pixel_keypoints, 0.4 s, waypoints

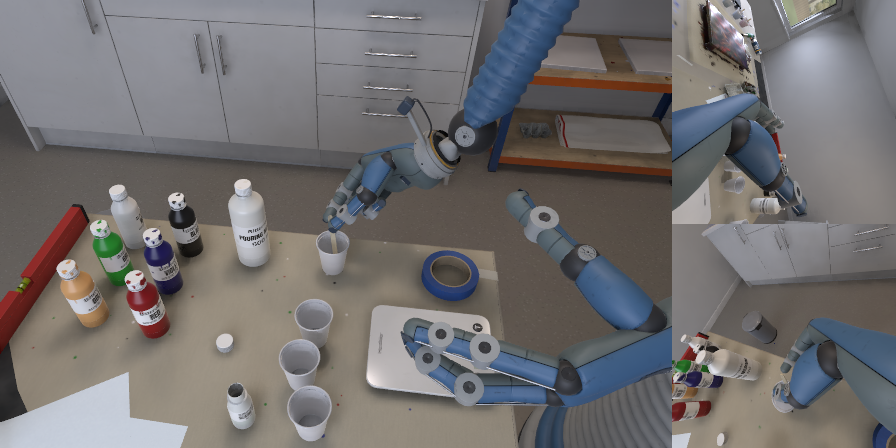R -1 -14 1003, -68 72 9, -18 -28 94, 15, tips 27 46 198, 29 103 200, 11 70 120, -18 64 106. L 146 49 521, -75 -53 39, 64 -72 26, 154, tips 26 17 196, 37 -167 199, 7 -168 200, -22 -169 194. Camera 808, 0 -71 -71

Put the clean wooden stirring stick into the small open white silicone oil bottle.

R539423500499491504497486496t500507500i500495500m500500499r500500500 L747675500
